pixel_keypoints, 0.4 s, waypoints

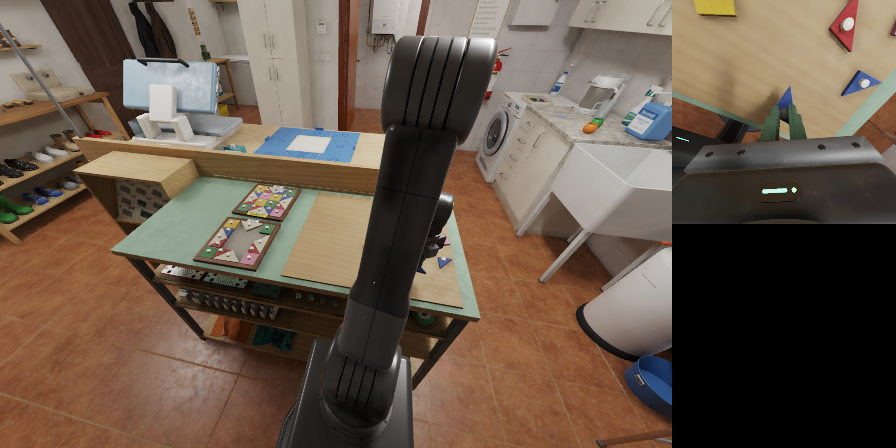R 251 123 739, 0 74 67, 94 -22 24, 12. Base. Head 11 42. Camera 666, 0 -74 -67

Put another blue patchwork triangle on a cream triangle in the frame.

R536499551529539551535539540 B500500500
